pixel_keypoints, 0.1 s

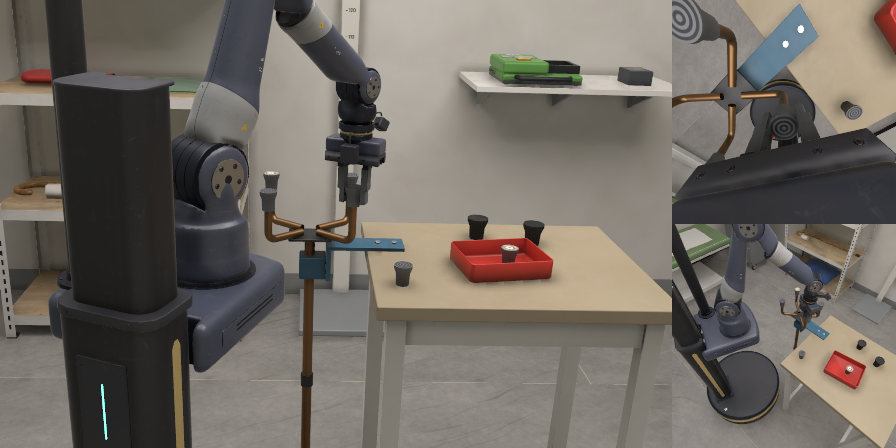R 35 -54 1551, -4 95 32, 93 15 -34, 33. Base. Camera 592, 3 -94 -33

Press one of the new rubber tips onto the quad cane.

R519375502506460501527465503 B500500500
